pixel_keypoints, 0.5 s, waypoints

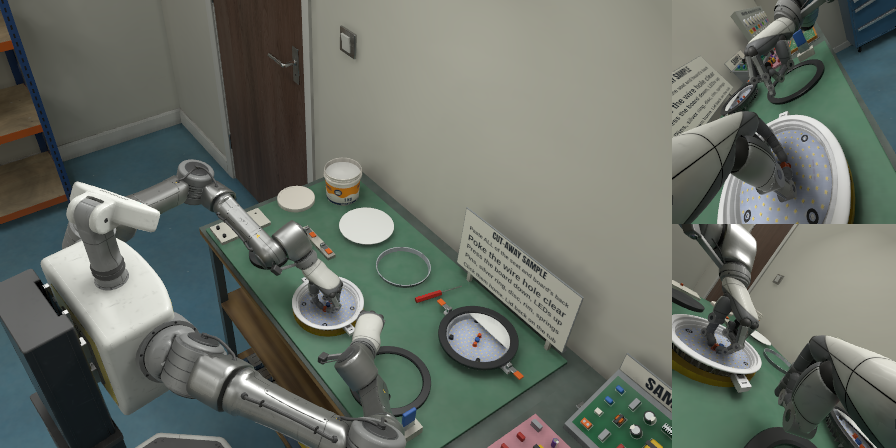R 84 280 1690, 14 30 94, 24 -94 26, 0, tips 22 47 87, 19 50 134, 7 47 81, -11 44 71. L -30 236 1805, 2 76 65, -87 -32 39, 1, tips 18 -38 122, 19 -63 124, 7 -48 71, -11 -45 63. Base. Camera 1402, 0 -75 -66

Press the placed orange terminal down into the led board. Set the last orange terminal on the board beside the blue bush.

R526648500t501500500i499501501m500500500r500500500 L487580500484622501493628499t499504500i499496500m500500506r500501506 B500500500
